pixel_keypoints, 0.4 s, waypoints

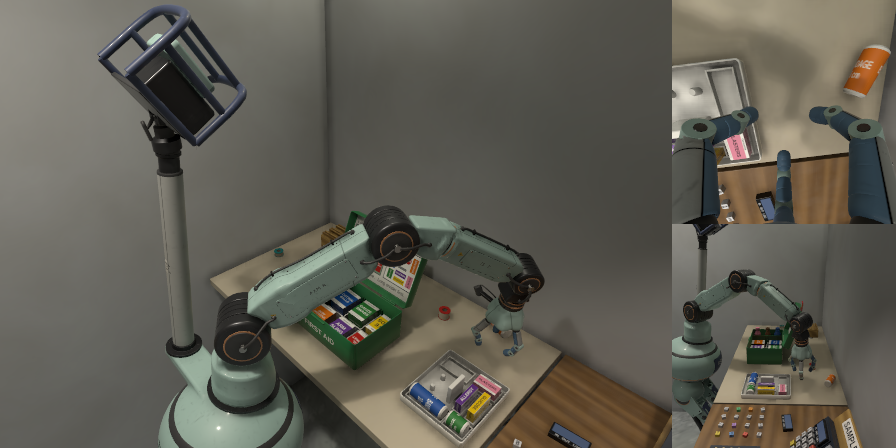R 423 311 1164, -4 78 63, 99 -3 10, 66, tips 0 -41 146, 35 20 146, -36 20 146. Base. Camera 962, -1 -86 -51

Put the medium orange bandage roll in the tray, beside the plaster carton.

R665603556649663532667635564t500499500i501501500m499501500 B500500500
